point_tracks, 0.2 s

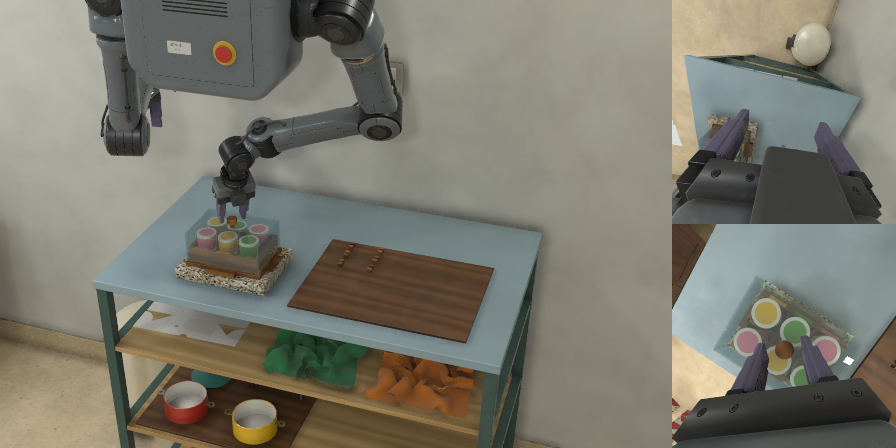R -260 -25 2308, -14 65 74, 92 -20 34, 46. L -501 -251 2470, 1 87 50, 29 -48 83, 94. Base. Camera 1288, 0 -87 -50
0: (233.5, 179.9, 2.219)
1: (218.0, 215.6, 2.297)
2: (243.4, 210.5, 2.319)
10: (141.7, 86.7, 2.410)
11: (156.5, 120.7, 2.517)
12: (136.9, 137.6, 2.423)
base: (0.000, 0.000, 0.000)

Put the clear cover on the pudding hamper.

0: (234.6, 165.4, 2.189)
1: (219.0, 202.1, 2.268)
2: (244.6, 197.0, 2.290)
10: (141.8, 86.6, 2.410)
11: (156.6, 120.6, 2.517)
12: (137.0, 137.6, 2.423)
